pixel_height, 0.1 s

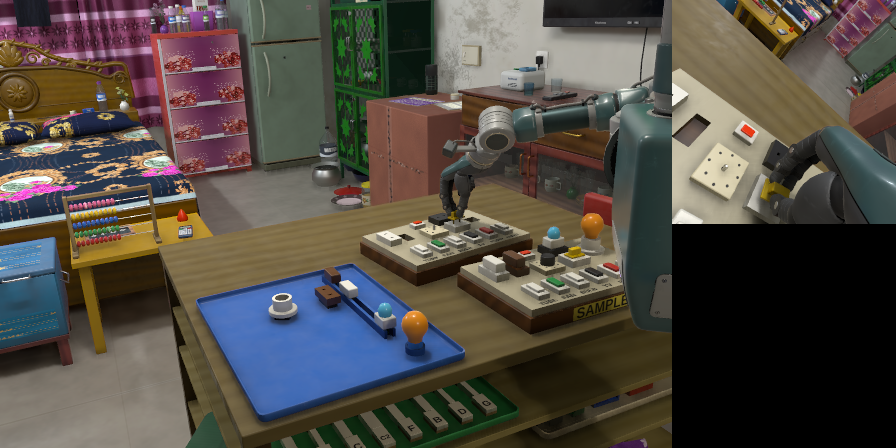R 241 442 1307, 0 100 1, -47 -1 88, 6, tips 14 38 124, 24 58 125, 6 60 124, -10 43 55, -22 42 51. Base. Camera 528, -2 33 94, 100 6 0

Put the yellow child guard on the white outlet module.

R456212082499500499494t501512496i499494498m500495498r500500500l500500500 B500500500
